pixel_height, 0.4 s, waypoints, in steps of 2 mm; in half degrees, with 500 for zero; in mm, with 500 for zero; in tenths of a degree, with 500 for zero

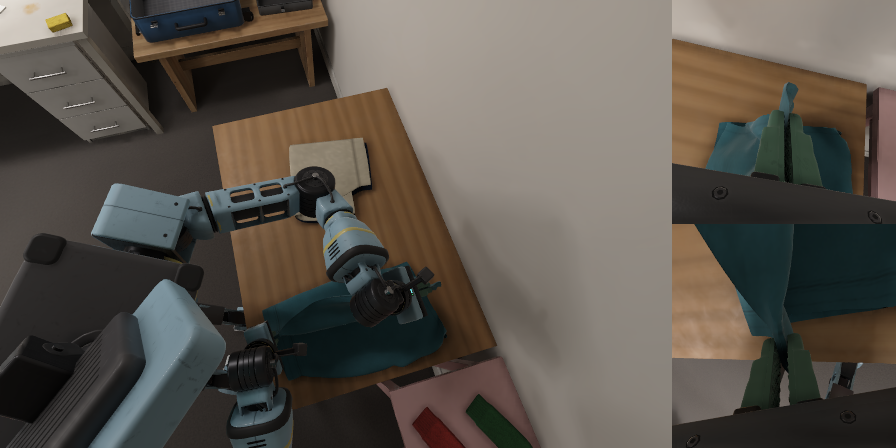R -158 841 5, -1 97 26, 36 24 -90, 8. L 214 750 116, 68 70 24, 29 4 -96, 3. Base. Camera 1763, 0 94 35, 100 0 0

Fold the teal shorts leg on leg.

R272338460500500500496 L424289505500500500498 B500500500
